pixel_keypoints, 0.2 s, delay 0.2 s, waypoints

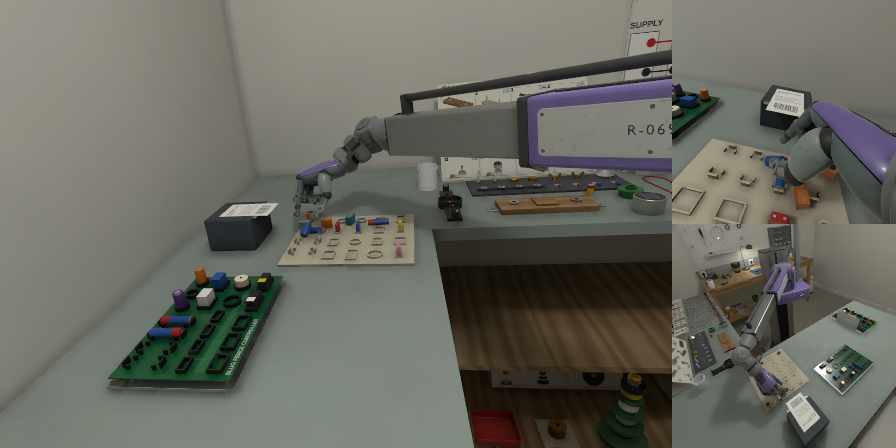R -68 -26 917, -20 98 -9, -95 -17 26, 10, tips 15 27 122, 15 68 123, 7 36 86, -8 31 78, -18 32 70. Base. Camera 376, -10 -92 -38

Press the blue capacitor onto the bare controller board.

R482410513474485504465483503t501500499i501500500m500500500r500500500l500500500 B500500500
